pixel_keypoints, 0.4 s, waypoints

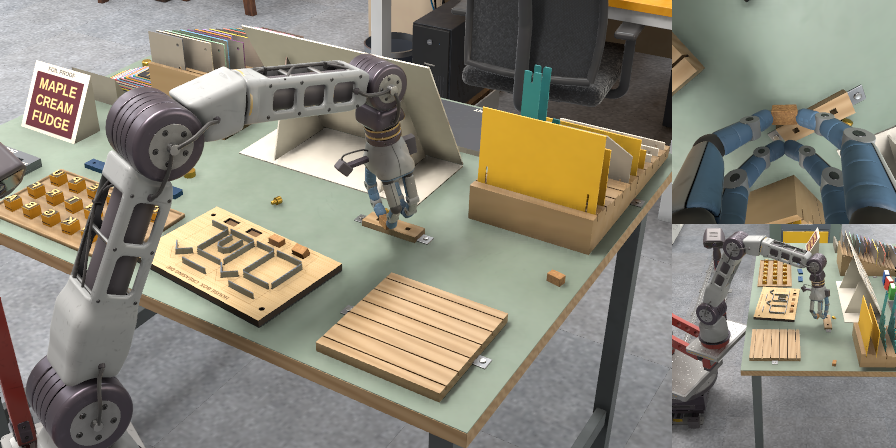R 103 -20 1652, 16 81 57, -41 -46 78, 21, tips 18 -18 146, 18 20 146, -18 6 146, -18 -5 146. Base. Camera 1758, -3 -85 -53

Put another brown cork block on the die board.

R455387512472477519462468509t500508498i500487496m500486493r500514493 B500500500
